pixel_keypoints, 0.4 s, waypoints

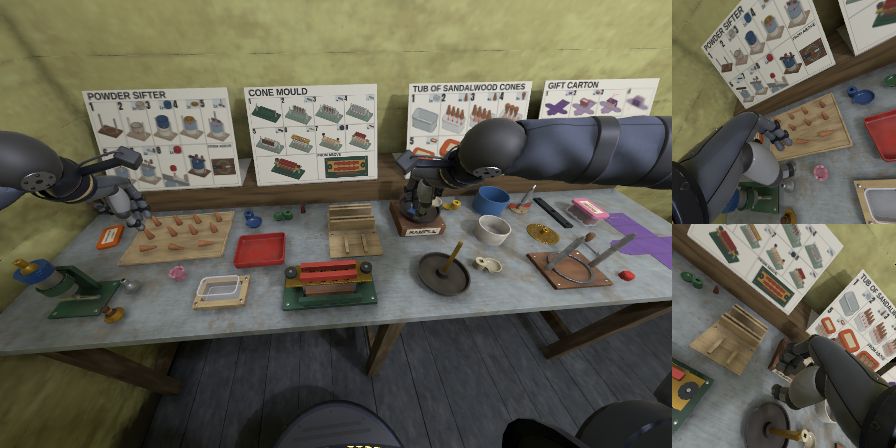R 177 -33 502, 0 71 71, -8 -70 70, 20, tips 15 29 125, 24 64 125, 6 64 125, -10 40 66, -21 39 60. L -422 -9 484, 0 71 71, 42 64 -64, 22, tips 15 -29 124, 24 -65 126, 6 -66 125, -10 -40 66, -21 -39 59. Base. Camera 544, 0 -71 -70

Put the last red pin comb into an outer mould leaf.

done
